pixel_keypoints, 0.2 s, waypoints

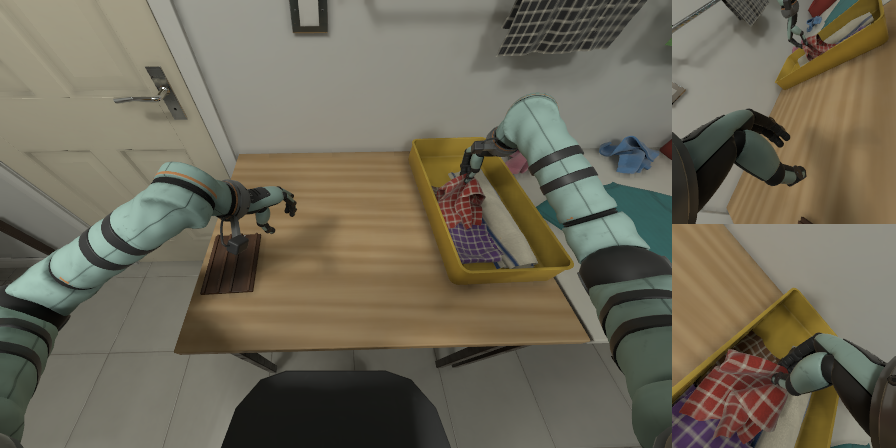R 335 -115 625, 1 77 64, -2 -64 77, 0, tips 13 37 103, 17 47 105, 3 44 103. L -113 -8 500, 9 50 86, -63 70 -35, 40, tips 13 -13 104, 18 -66 105, 3 -66 105. Base. Head 0 46. Camera 552, 0 -59 -80

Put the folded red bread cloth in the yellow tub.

R644361517t504528483i499479489m500494497 L424436500435506502453479498t500500500i500501500m500500500 B500500500
